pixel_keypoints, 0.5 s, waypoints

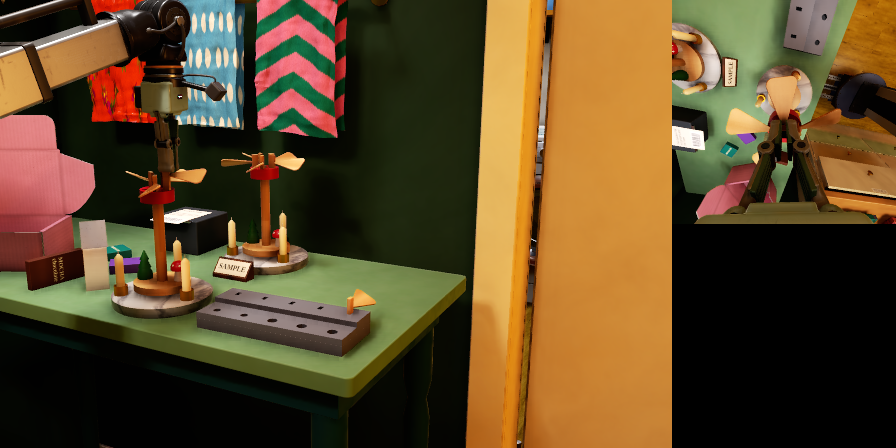R -282 -104 1178, -1 97 24, -22 23 -95, 5. Base. Camera 426, 0 -97 -24

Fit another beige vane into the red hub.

R334312501337418501331421505 B500500500
